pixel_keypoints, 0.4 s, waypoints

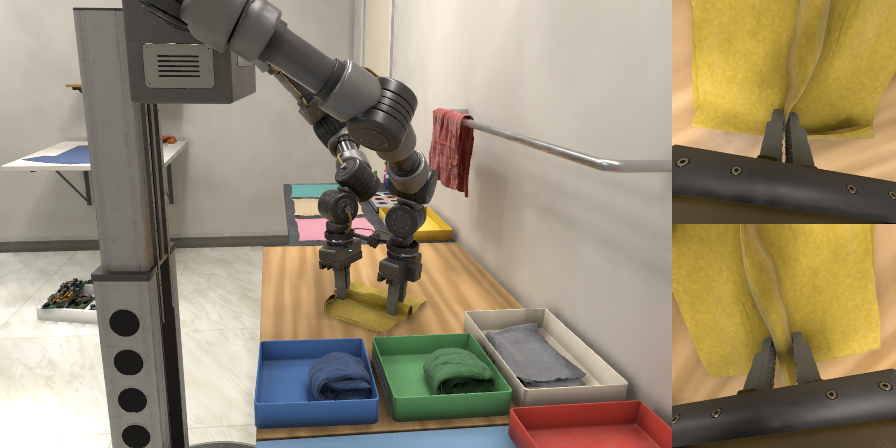R 131 183 1247, -8 94 32, 57 -22 79, 20. L 17 163 1322, 6 97 23, -57 22 -79, 5. Base. Camera 537, 1 -96 -28

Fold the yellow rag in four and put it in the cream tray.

R565546504553626500564614507 L503530501504605503508601499 B500500500
